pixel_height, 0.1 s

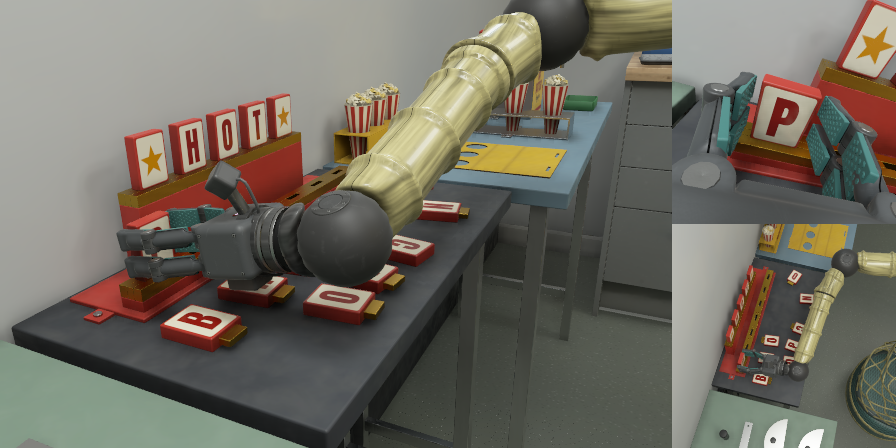R -199 246 607, -87 18 45, 46 0 89, 61. Camera 320, -1 35 94, 100 2 0

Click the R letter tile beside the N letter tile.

R162241074500500499500
